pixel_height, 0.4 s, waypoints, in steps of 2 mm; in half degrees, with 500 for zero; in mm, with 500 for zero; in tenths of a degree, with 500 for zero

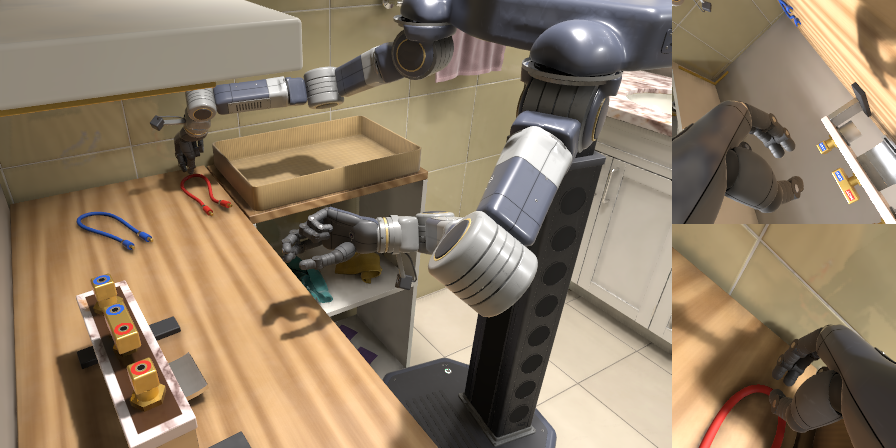R -393 577 1285, 0 100 0, -57 0 82, 10, tips 16 37 122, 23 62 124, 6 63 123, -10 40 65, -21 39 59. L -61 473 704, -74 0 -67, 67 0 -74, 28, tips 15 -26 125, 24 -68 126, 7 -69 125, -10 -40 67, -21 -39 59. Base. Camera 1432, 0 50 86, 100 0 0

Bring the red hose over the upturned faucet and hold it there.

R190174419500501500513t499491503i500504502m500503502r500500501l500500501 L297257479t500500500i500500500m500500500r500501500l500500500 B500500500
